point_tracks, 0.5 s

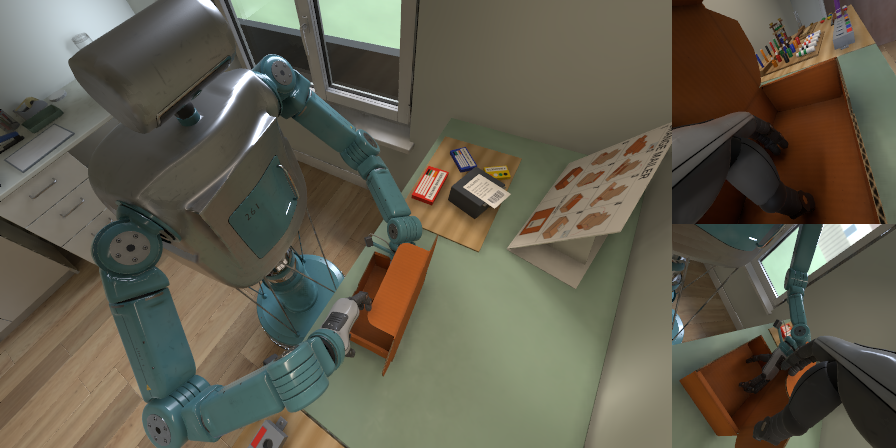R 42 214 620, 40 49 77, 29 -87 40, 78, tips 15 0 124, 21 93 126, 4 94 126. L 154 213 867, -7 58 81, -9 -81 57, 68, tips 18 -3 124, 21 -87 126, 4 -86 124. Base. Camera 1638, -15 -53 -84
0: (331.7, 311.9, 0.527)
1: (349.2, 352.6, 0.600)
2: (361.8, 304.0, 0.640)
3: (0.015, 0.000, 0.124)
4: (0.021, 0.093, 0.126)
5: (0.004, 0.094, 0.126)
10: (399.2, 279.6, 0.769)
11: (386.0, 283.3, 0.892)
12: (392.1, 312.8, 0.841)
13: (0.018, -0.003, 0.124)
14: (0.021, -0.087, 0.126)
15: (0.004, -0.086, 0.124)
base: (0.000, 0.000, 0.000)

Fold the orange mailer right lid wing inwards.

0: (327.0, 365.6, 0.474)
1: (334.5, 377.4, 0.580)
2: (364.5, 335.4, 0.583)
4: (0.021, 0.094, 0.126)
5: (0.004, 0.093, 0.126)
10: (398.1, 280.2, 0.781)
11: (385.2, 284.0, 0.904)
12: (390.9, 312.5, 0.854)
13: (0.015, -0.006, 0.124)
15: (0.004, -0.088, 0.125)
